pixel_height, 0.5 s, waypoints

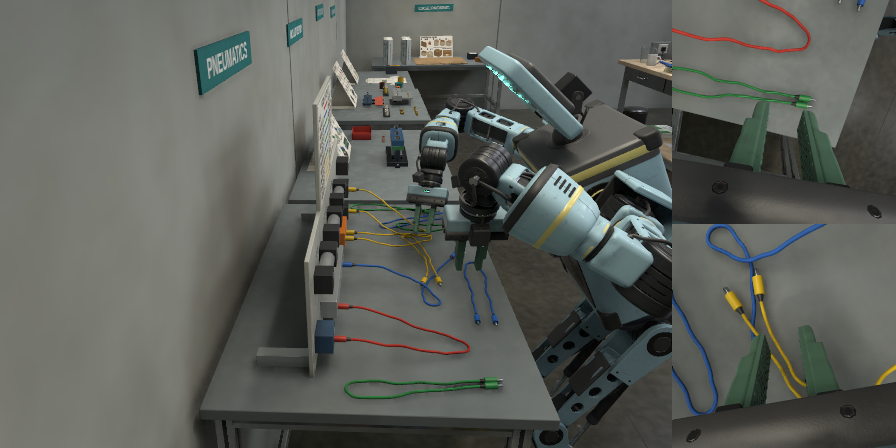R 234 640 1402, -19 86 -48, -93 0 37, 26. L 241 483 902, 0 97 25, 100 0 -1, 26. Base. Camera 761, -1 40 91, 100 2 0

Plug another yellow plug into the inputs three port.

R438258072501461500499 L468262278 B500500500
